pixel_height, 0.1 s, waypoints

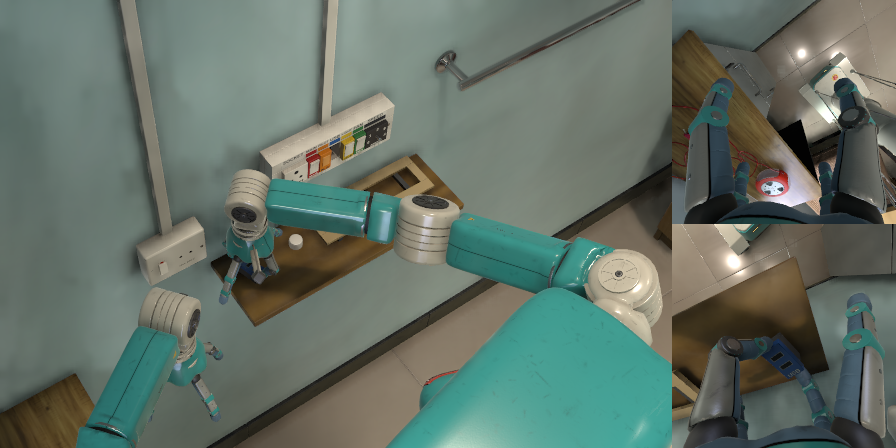R -83 1395 897, -1 100 3, -85 -2 53, 39, tips 0 -25 122, 84 0 118, 0 27 122, -86 0 117. L -172 1322 627, 0 100 0, 68 0 73, 126, tips 0 73 123, 73 0 123, 0 -73 123, -73 0 123. Base. Camera 1431, 4 81 58, 100 -5 0

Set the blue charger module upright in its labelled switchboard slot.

R257261050517466508485t500524487i496500502m500465480r501500501 L183384109500500500500 B500500500
